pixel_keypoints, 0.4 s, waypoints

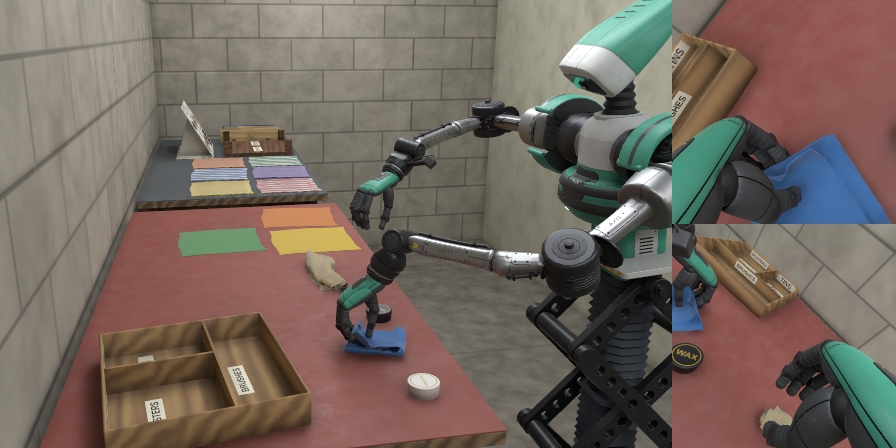R 95 1 1668, -10 99 11, -81 -2 -59, 36, tips 15 21 124, 21 72 125, 4 72 125, -13 73 121, -28 75 109. L 54 229 1408, 14 96 25, 99 -11 -13, 14, tips 15 -32 125, 21 -61 126, 4 -61 125, -13 -60 121, -29 -63 109. Base. Camera 641, 0 -96 -28

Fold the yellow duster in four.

R542428500546499502527499499t500500500i500500500m500500500r500499500l500500500 L524579498531660500511658499t500503500i500497500m500497500r500495500l501495500 B500500500
